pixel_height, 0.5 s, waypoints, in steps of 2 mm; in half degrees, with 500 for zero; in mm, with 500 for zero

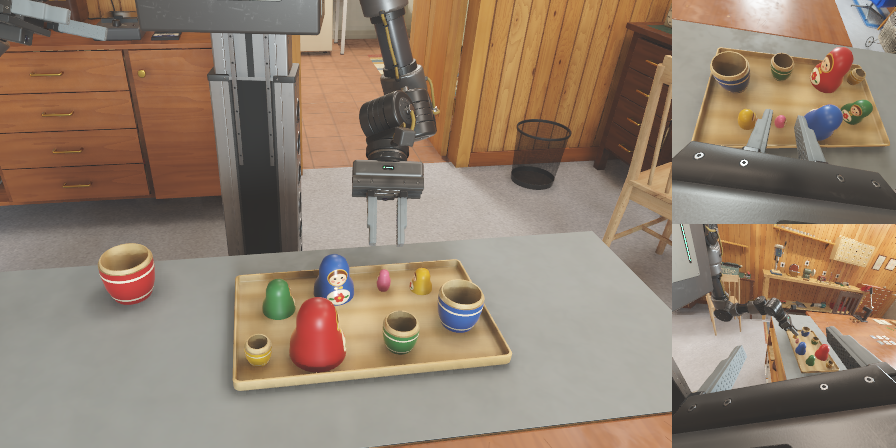R -380 183 837, 98 17 -9, -1 -40 -92, 110. L 85 457 684, -3 64 -76, -100 0 4, 31. Camera 1292, 1 54 84, 100 -2 0

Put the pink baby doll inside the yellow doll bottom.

R080024555 L384265399500500500500
